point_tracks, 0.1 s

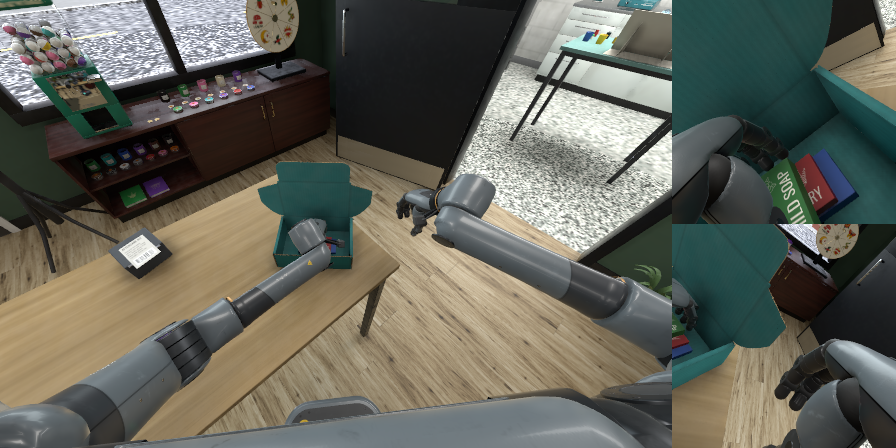R 197 -4 670, -1 62 78, -28 -75 59, 45, tips 17 16 124, 26 78 125, 6 78 125, -15 78 121. L -54 64 845, 0 61 79, -4 79 -61, 88, tips 16 6 123, 28 -99 125, 6 -99 125, -17 -99 121. Base. Head -6 50. Camera 736, 0 -64 -77
0: (420.5, 189.1, 0.576)
1: (413.7, 230.8, 0.650)
2: (402.7, 212.7, 0.689)
3: (0.017, 0.016, 0.124)
4: (0.026, 0.078, 0.125)
5: (0.006, 0.078, 0.125)
6: (-0.015, 0.078, 0.121)
10: (317.0, 219.9, 0.750)
11: (317.9, 255.7, 0.812)
12: (320.4, 229.0, 0.878)
13: (0.016, 0.006, 0.123)
14: (0.028, -0.099, 0.125)
15: (0.006, -0.099, 0.125)
16: (-0.017, -0.099, 0.121)
base: (0.000, 0.000, 0.000)
head: (-0.098, 0.880)

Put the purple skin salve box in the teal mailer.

0: (420.5, 189.1, 0.575)
1: (413.7, 230.9, 0.650)
2: (402.7, 212.7, 0.689)
4: (0.027, 0.078, 0.125)
6: (-0.016, 0.078, 0.121)
10: (317.1, 219.6, 0.750)
11: (317.9, 255.5, 0.812)
12: (320.4, 228.7, 0.879)
14: (0.028, -0.098, 0.125)
